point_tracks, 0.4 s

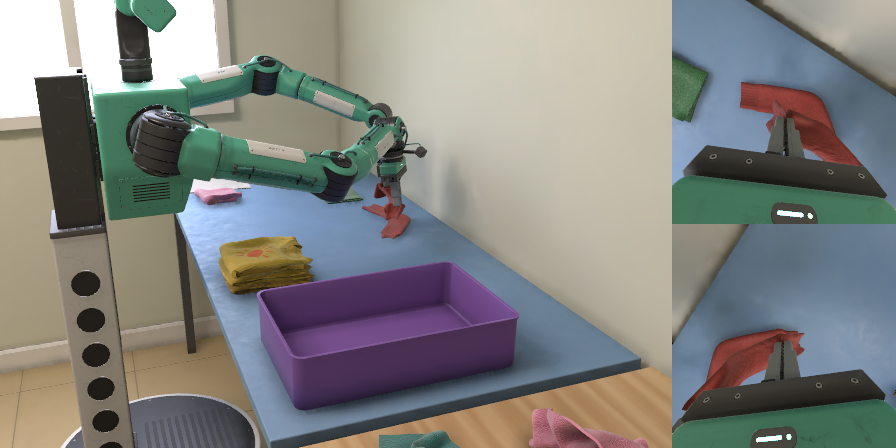R 176 -65 2019, 14 95 29, -33 32 -89, 2. L 152 -131 2188, 12 90 41, 60 26 -75, 3. Base. Camera 740, -2 -94 -34
0: (391.5, 159.6, 1.984)
1: (397.5, 199.3, 2.028)
2: (395.5, 201.5, 2.009)
10: (380.5, 144.1, 2.138)
11: (386.6, 181.7, 2.179)
12: (381.7, 180.0, 2.196)
base: (0.000, 0.000, 0.000)

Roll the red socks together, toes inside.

0: (389.5, 157.7, 2.019)
1: (395.4, 196.7, 2.064)
2: (393.7, 198.8, 2.046)
10: (378.8, 143.1, 2.172)
11: (384.4, 179.9, 2.215)
12: (380.1, 178.5, 2.230)
